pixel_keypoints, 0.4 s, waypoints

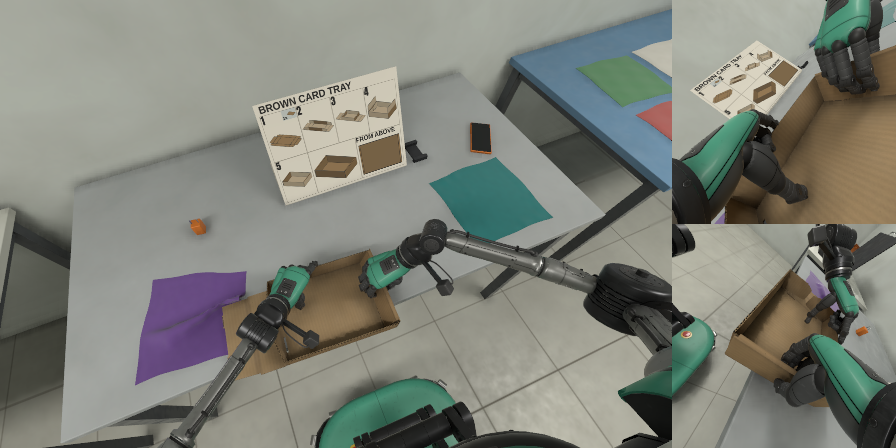R 115 167 793, 4 51 86, -95 28 -12, 17, tips 16 36 122, 20 67 126, 4 68 125, -12 67 121, -27 64 109. L -72 152 804, 18 18 97, -31 94 -12, 66, tips 17 10 122, 16 -100 125, 6 -44 74, -10 -40 66, -21 -39 59. Base. Camera 1601, -4 -51 -86

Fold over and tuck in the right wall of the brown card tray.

R548568503548594501541597504t504533482i500475491m500486495r500497499l500499500 L457591509467609509476570507t496498500i500508502m500500500r500500500l500500499 B500500500
